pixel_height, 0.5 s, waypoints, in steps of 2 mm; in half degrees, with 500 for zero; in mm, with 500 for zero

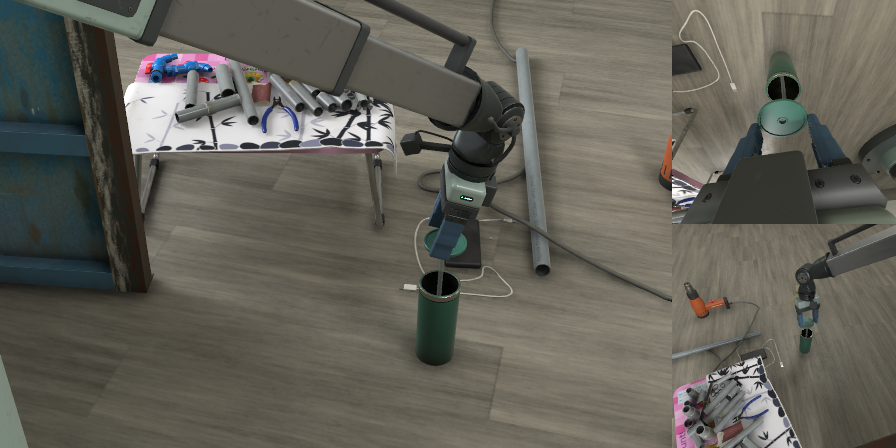R 150 901 1128, -26 97 1, -5 0 -100, 62. Camera 1141, 0 62 79, 100 0 0

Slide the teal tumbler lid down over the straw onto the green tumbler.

R436243114500505500495
